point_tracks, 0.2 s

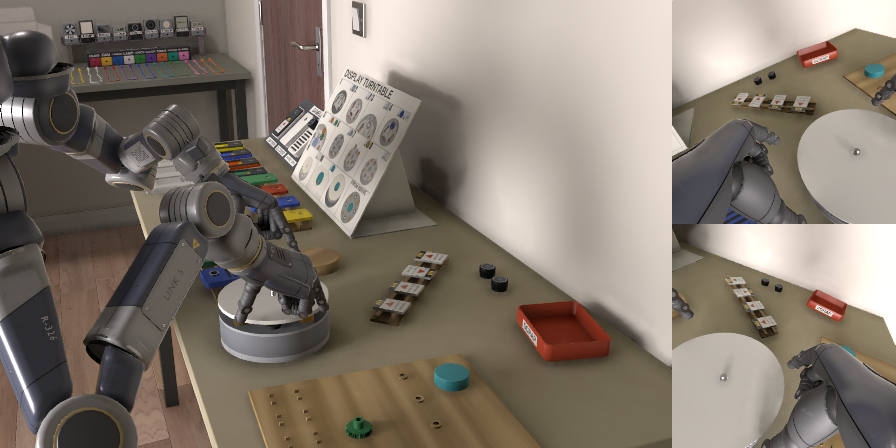R -74 120 1108, -8 76 65, 96 -11 24, 72, tips 15 -12 123, 15 106 124, 6 44 74, -10 40 66, -22 39 60. L -121 48 1264, 11 99 3, -96 12 -24, 72, tips 15 12 123, 15 -105 124, 6 -44 74, -10 -40 66, -22 -39 60. Base. Camera 596, -2 -93 -36
0: (285.4, 245.7, 1.030)
1: (249.7, 313.8, 1.097)
2: (314.0, 304.9, 1.119)
3: (0.015, -0.012, 0.123)
4: (0.015, 0.106, 0.124)
5: (0.006, 0.044, 0.074)
6: (-0.010, 0.040, 0.066)
7: (-0.022, 0.039, 0.060)
10: (250.1, 178.4, 1.260)
11: (230.0, 257.1, 1.253)
12: (287.1, 249.8, 1.275)
13: (0.015, 0.012, 0.123)
14: (0.015, -0.105, 0.124)
15: (0.006, -0.044, 0.074)
16: (-0.010, -0.040, 0.066)
17: (-0.022, -0.039, 0.060)
base: (0.000, 0.000, 0.000)

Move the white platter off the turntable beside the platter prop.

0: (285.7, 254.5, 1.037)
1: (250.3, 321.7, 1.103)
2: (314.3, 312.8, 1.126)
4: (0.016, 0.106, 0.124)
5: (0.006, 0.043, 0.074)
7: (-0.021, 0.039, 0.060)
10: (253.4, 191.7, 1.248)
11: (233.3, 271.2, 1.241)
12: (290.7, 263.6, 1.263)
14: (0.016, -0.106, 0.124)
15: (0.006, -0.044, 0.075)
